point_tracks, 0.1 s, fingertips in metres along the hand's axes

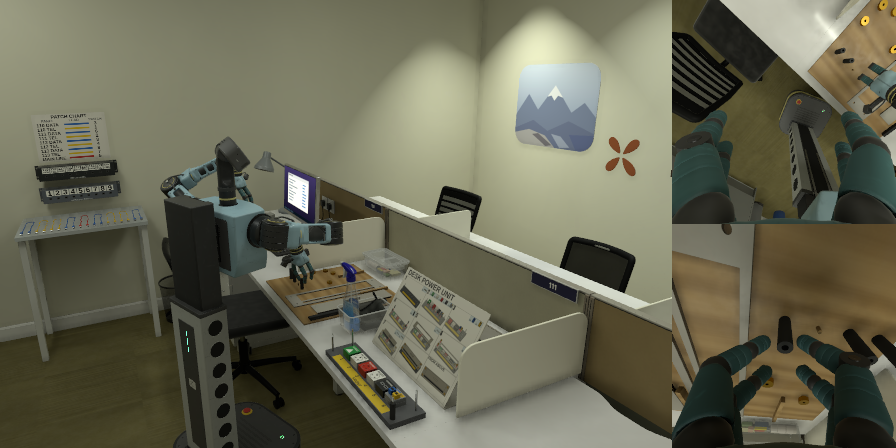R -138 238 2238, 22 88 43, -62 -21 76, 25, tips 18 -21 132, 19 21 131, -19 21 131, -19 -21 131. L -436 -85 2236, 2 96 29, 91 10 -40, 112, tips 19 66 131, 19 -66 131, -19 -66 131, -19 66 131. Base. Camera 1672, -2 -96 -28
0: (297.0, 253.6, 2.187)
1: (306.9, 277.9, 2.221)
2: (301.0, 275.0, 2.256)
3 thumb: (0.018, -0.021, 0.132)
4 index: (0.019, 0.021, 0.131)
5 middle: (-0.019, 0.021, 0.131)
6 ring: (-0.019, -0.021, 0.131)
10: (234.9, 177.4, 2.201)
11: (249.4, 205.3, 2.209)
12: (224.8, 202.7, 2.262)
13 thumb: (0.019, 0.066, 0.131)
14 index: (0.019, -0.066, 0.131)
15 middle: (-0.019, -0.066, 0.131)
16 ring: (-0.019, 0.066, 0.131)
base: (0.000, 0.000, 0.000)

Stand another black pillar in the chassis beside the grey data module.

0: (297.2, 253.8, 2.187)
1: (307.0, 278.2, 2.221)
2: (301.1, 275.2, 2.256)
4 index: (0.019, 0.020, 0.131)
5 middle: (-0.019, 0.020, 0.131)
10: (234.9, 177.4, 2.201)
11: (249.4, 205.3, 2.209)
12: (224.7, 202.6, 2.262)
